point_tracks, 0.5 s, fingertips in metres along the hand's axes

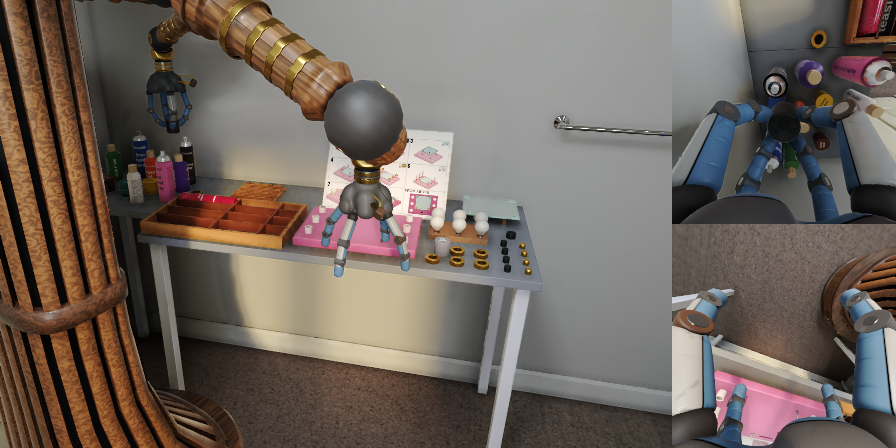R 66 67 1239, -2 92 40, -84 -23 50, 195, tips 0 -110 179, 109 0 179, 0 109 179, -109 0 179. L -596 -365 1860, -2 92 40, 49 36 -79, 37, tips 0 36 178, 36 -1 177, 1 -21 178, -21 1 177. Base. Camera 653, 2 -92 -40
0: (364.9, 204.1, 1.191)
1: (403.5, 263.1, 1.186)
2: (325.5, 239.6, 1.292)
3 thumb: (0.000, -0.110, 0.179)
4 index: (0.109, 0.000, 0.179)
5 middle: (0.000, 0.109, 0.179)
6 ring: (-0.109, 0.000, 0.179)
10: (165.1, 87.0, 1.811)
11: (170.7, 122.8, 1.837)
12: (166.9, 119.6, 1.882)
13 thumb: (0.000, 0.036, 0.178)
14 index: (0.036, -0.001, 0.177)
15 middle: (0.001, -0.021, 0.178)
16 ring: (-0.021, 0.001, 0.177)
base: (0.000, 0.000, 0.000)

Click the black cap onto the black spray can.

0: (364.8, 204.0, 1.191)
1: (403.4, 262.9, 1.186)
2: (325.4, 239.5, 1.293)
10: (176.1, 89.7, 1.820)
11: (181.6, 124.8, 1.851)
12: (178.0, 122.5, 1.884)
13 thumb: (0.000, 0.019, 0.170)
14 index: (0.011, 0.001, 0.165)
15 middle: (-0.001, 0.003, 0.164)
16 ring: (0.002, 0.000, 0.163)
